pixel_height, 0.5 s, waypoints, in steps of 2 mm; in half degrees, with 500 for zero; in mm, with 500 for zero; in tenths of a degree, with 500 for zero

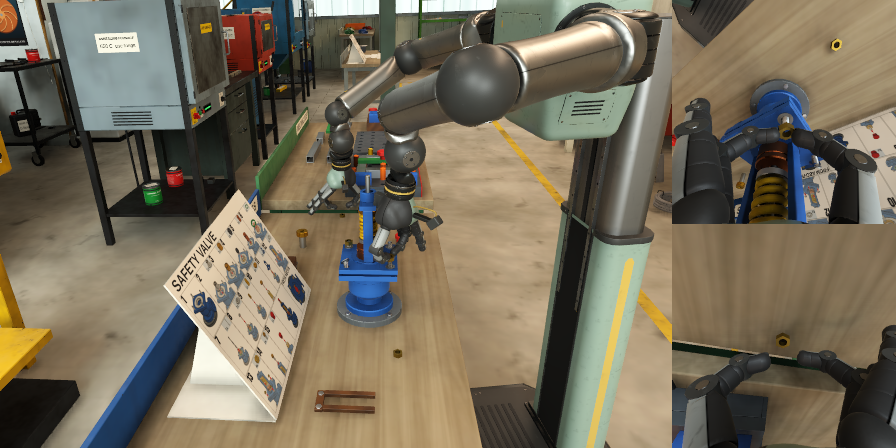R -5 624 1535, -2 99 14, -98 0 -20, 27, tips 0 -23 129, 23 102 129, 0 21 131, -23 101 131. L 94 498 945, -10 99 10, -66 1 -75, 11, tips 0 17 129, 23 -87 141, 0 -12 131, -23 -87 141. Base. Camera 1434, -2 40 91, 100 4 0

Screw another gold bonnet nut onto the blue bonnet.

R341207405500500500501t500499500i500499501m500500500r500502498 L389262462500500500489t500494497i500500500m500509496r500498499 B500500500
